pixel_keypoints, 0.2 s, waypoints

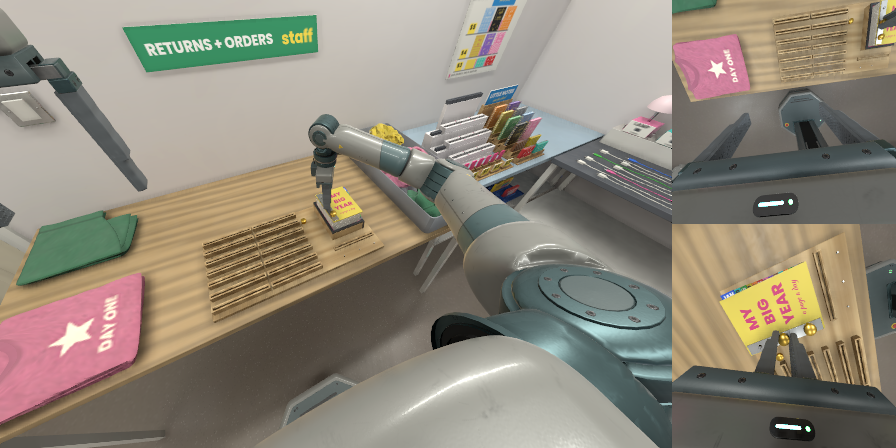R -30 -74 791, 0 67 75, -7 74 -66, 20. L -325 -36 275, 0 66 75, 89 -35 31, 128. Base. Camera 1463, 0 -66 -75

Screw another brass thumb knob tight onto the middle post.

R489425499489461503492475495 L125291499 B500500500
